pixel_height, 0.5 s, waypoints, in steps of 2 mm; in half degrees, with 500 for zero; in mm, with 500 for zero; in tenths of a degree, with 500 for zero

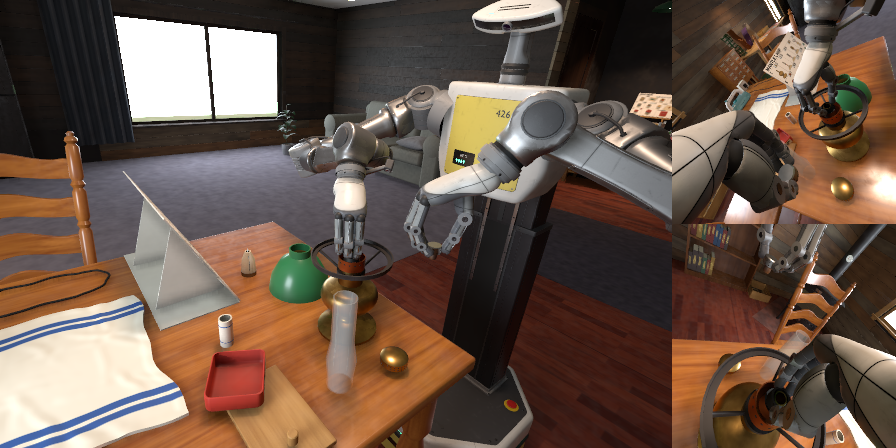R 54 352 689, 0 100 0, -7 0 -100, 21, tips 16 33 134, 25 70 135, 6 69 135, -11 65 132. L 180 259 533, 0 100 0, 98 0 -19, 18, tips 16 -34 134, 25 -68 135, 7 -68 135, -11 -63 132. Base. Camera 1317, 2 40 92, 100 -5 0

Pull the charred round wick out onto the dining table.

R354228505500500500485t502526490i498484495m500491497r500500500 L435243529500500500485t499481493i498513496m500506497 B500500500
